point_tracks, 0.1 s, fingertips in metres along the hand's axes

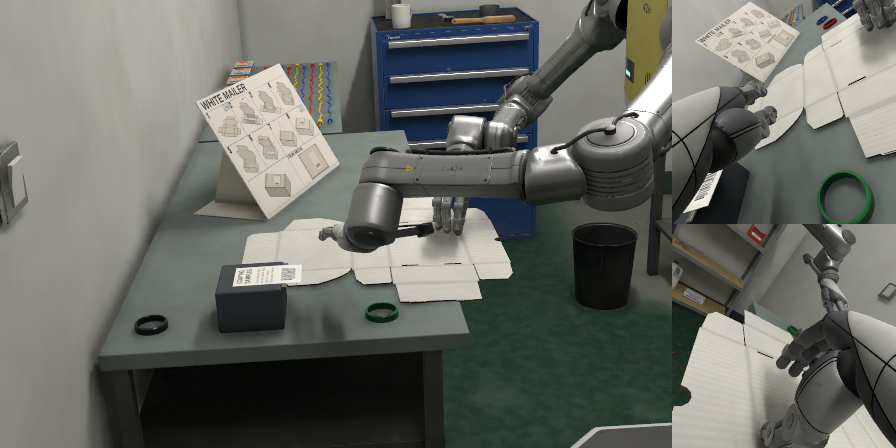R 240 6 1830, -8 100 -5, -33 -7 -94, 59, tips 12 13 134, 25 88 136, 6 89 135, -11 90 131. L 39 94 1550, -1 82 57, 28 55 -78, 40, tips 30 -105 101, 29 -155 105, 5 -165 110, -19 -156 105. Base. Camera 1580, -6 -93 -35
0: (459.9, 166.3, 1.836)
1: (459.4, 227.3, 1.867)
2: (451.3, 224.5, 1.793)
3 thumb: (0.012, 0.013, 0.134)
4 index: (0.025, 0.088, 0.136)
5 middle: (0.006, 0.089, 0.135)
6 ring: (-0.011, 0.090, 0.131)
10: (359.9, 220.4, 1.481)
11: (363.7, 289.4, 1.526)
12: (353.1, 268.3, 1.573)
13 thumb: (0.030, -0.105, 0.101)
14 index: (0.029, -0.155, 0.105)
15 middle: (0.005, -0.165, 0.110)
16 ring: (-0.019, -0.156, 0.105)
base: (0.000, 0.000, 0.000)

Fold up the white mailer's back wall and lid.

0: (460.4, 170.6, 1.840)
1: (460.0, 231.5, 1.871)
2: (451.8, 228.8, 1.797)
3 thumb: (0.013, 0.013, 0.134)
5 middle: (0.006, 0.089, 0.136)
10: (358.5, 243.1, 1.486)
11: (361.2, 309.5, 1.537)
12: (351.7, 286.2, 1.583)
13 thumb: (0.030, -0.104, 0.102)
14 index: (0.029, -0.155, 0.104)
16 ring: (-0.019, -0.156, 0.106)
